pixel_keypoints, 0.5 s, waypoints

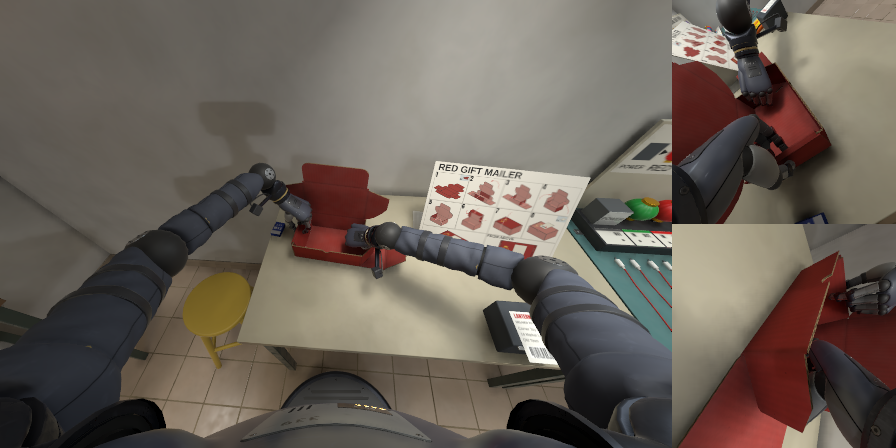R 86 72 803, 25 20 95, -95 -12 28, 0, tips 17 34 107, 20 47 104, 7 45 63, -10 45 57, -22 42 50. L -125 20 763, -10 62 78, -98 -20 3, 4, tips 15 -34 123, 15 -64 125, 6 -44 70, -10 -41 61, -21 -40 56. Base. Head 0 50. Camera 1442, 0 -64 -76

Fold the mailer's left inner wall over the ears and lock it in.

R517521499525529499520528499t504524484i503487491m500499500r500498499l500499500 L461472506461506505465508505t500492498i501513497m500500498r500500498l500499499 B500500500 E500500
